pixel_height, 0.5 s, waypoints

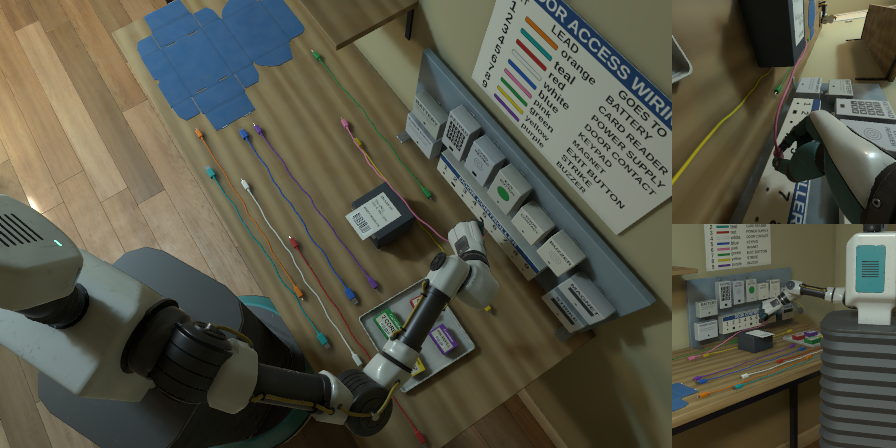R 281 1138 397, 60 71 38, -54 0 84, 2, tips 16 35 125, 16 59 126, 6 45 63, -10 43 56, -22 42 51. Base. Camera 1216, -4 93 36, 100 5 0

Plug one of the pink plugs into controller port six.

R478239066501499499498t500508498i501490497m500500500r500499500l500500500 B500500500
